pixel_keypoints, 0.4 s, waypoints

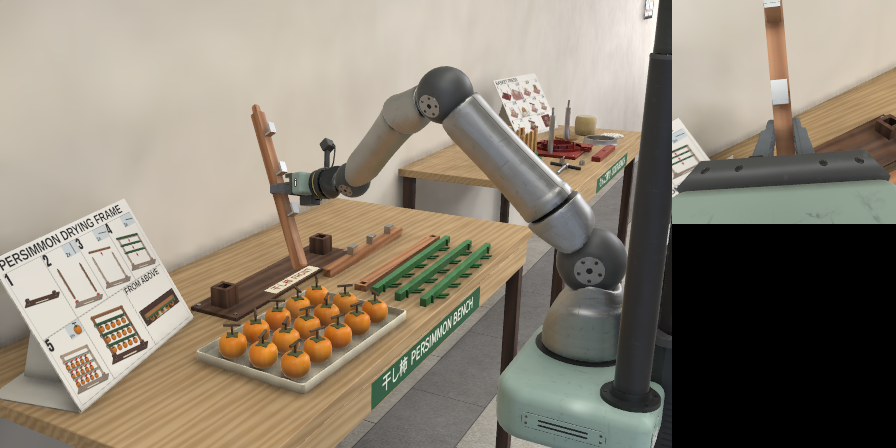R -129 -80 1839, -74 7 67, 67 6 74, 23. Base. Camera 714, 0 -96 -29

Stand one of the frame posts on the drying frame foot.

R452461472405441464411440456 B500500500
